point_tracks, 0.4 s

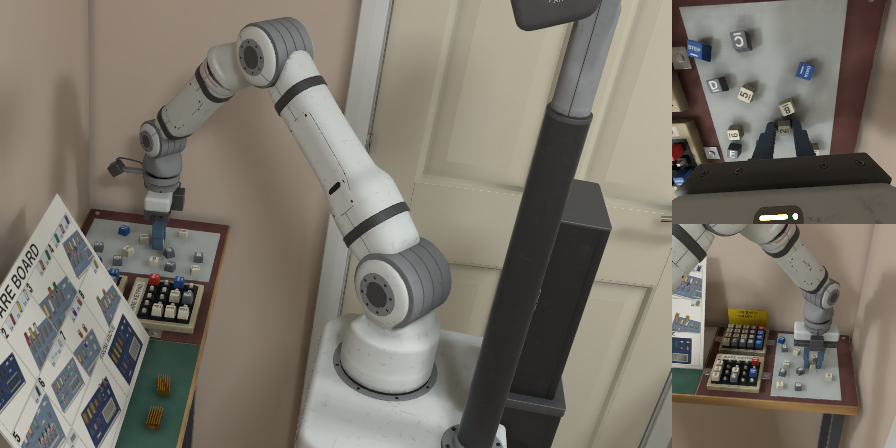R -349 30 1761, -13 85 50, -2 -51 86, 24. Base. Camera 977, 13 -85 -51
0: (160.1, 184.7, 1.701)
1: (156.4, 243.9, 1.742)
2: (159.6, 232.2, 1.780)
base: (0.000, 0.000, 0.000)

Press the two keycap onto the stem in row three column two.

0: (160.2, 184.9, 1.701)
1: (157.3, 240.8, 1.753)
2: (158.8, 235.4, 1.770)
